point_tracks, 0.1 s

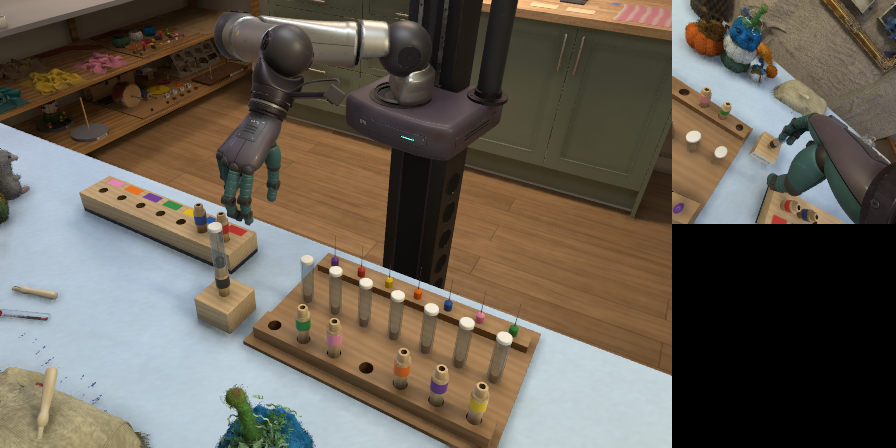R -122 -31 863, -2 82 57, -51 49 -71, 55, tips 15 12 125, 24 82 126, 6 82 125, -10 40 66, -22 39 60. Base. Camera 666, 1 -81 -58
0: (251.8, 132.9, 0.794)
1: (271.2, 192.3, 0.889)
2: (241.9, 214.4, 0.836)
3: (0.015, 0.012, 0.125)
4: (0.024, 0.082, 0.126)
5: (0.006, 0.082, 0.125)
6: (-0.010, 0.040, 0.066)
7: (-0.022, 0.039, 0.060)
base: (0.000, 0.000, 0.000)

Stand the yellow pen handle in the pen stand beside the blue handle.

0: (287.5, 151.7, 0.757)
1: (303.8, 211.5, 0.852)
2: (275.1, 236.1, 0.799)
3: (0.015, 0.011, 0.125)
5: (0.006, 0.083, 0.125)
7: (-0.021, 0.039, 0.060)
